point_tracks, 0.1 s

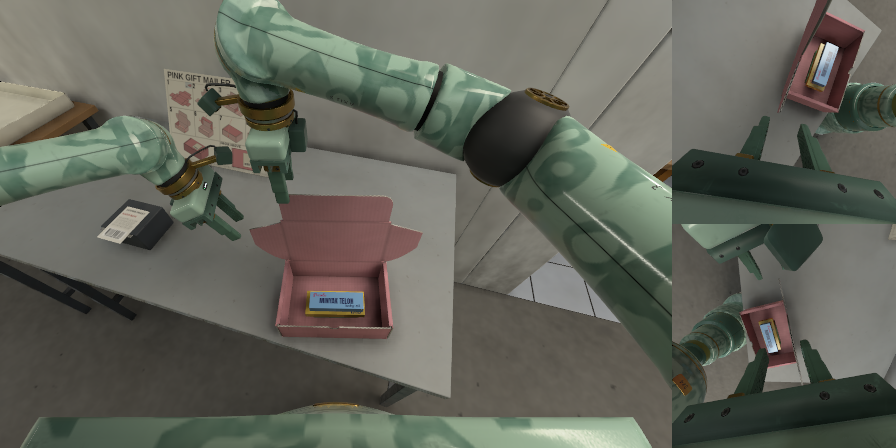R -86 -66 455, 1 62 79, 2 -79 62, 45. L -205 2 548, 39 56 73, 11 76 -64, 40. Base. Head 0 52. Camera 1447, 0 -62 -79
0: (269.6, 117.7, 0.360)
1: (280.8, 197.8, 0.435)
2: (286.2, 170.7, 0.475)
10: (186.8, 185.1, 0.460)
11: (231.9, 235.8, 0.529)
12: (235.6, 213.1, 0.567)
base: (0.000, 0.000, 0.000)
head: (0.000, 0.907)

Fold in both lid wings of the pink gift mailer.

0: (269.6, 118.0, 0.361)
1: (280.8, 197.9, 0.435)
2: (286.2, 170.8, 0.475)
10: (190.2, 179.7, 0.463)
11: (234.0, 231.8, 0.530)
12: (240.9, 208.6, 0.567)
